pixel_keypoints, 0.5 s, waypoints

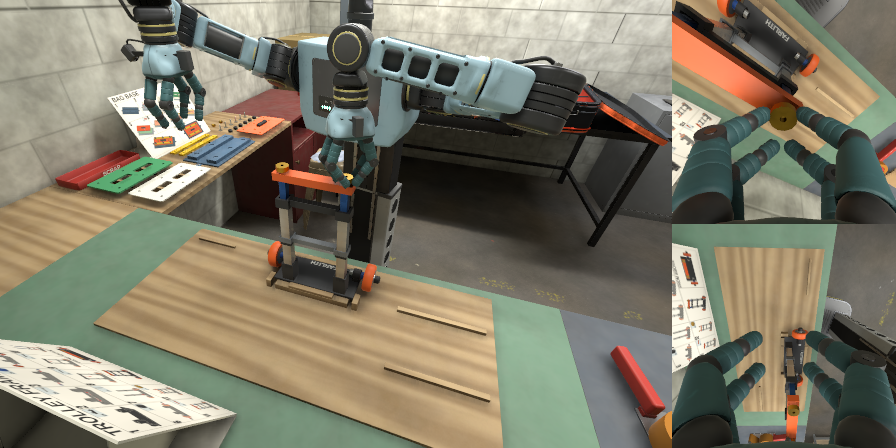R -314 -216 652, -2 80 59, 29 -56 77, 40, tips 18 -28 131, 19 28 131, -19 28 131, -19 -28 131. L 25 -90 621, 0 85 52, 96 -15 24, 23, tips 19 19 131, 19 -20 131, -19 -12 129, -19 8 129. Base. Camera 652, 3 -81 -58

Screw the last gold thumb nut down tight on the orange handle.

R328241500336346504354334497t500500500i500500500m500500500r500500500 L515333506522418537510435486t500507499i500492499m500489501r500515501 B500500500
